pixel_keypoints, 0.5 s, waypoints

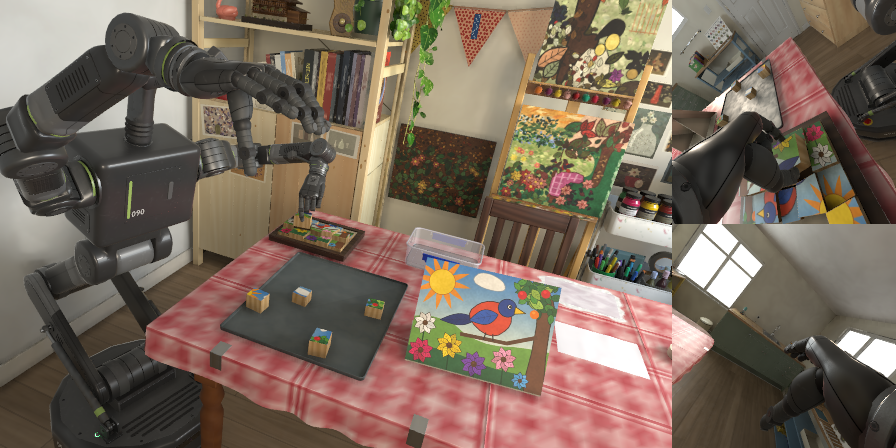R -64 -94 557, 46 89 6, 78 -36 -52, 96, tips 15 -12 123, 21 106 124, 4 106 125, -13 107 122, -28 104 102. L -104 -31 1538, -12 90 41, 21 -38 90, 26, tips 16 -19 124, 15 -74 125, 6 -45 63, -10 -43 56, -22 -42 50. Base. Camera 702, 12 -90 -41

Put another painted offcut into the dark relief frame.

R400248500414413500482349500t500500500i500500500m500500500r500500500l500500500 L473438509470486504467490513t500482496i502518496m500500500r500500500l500500500 B500500500
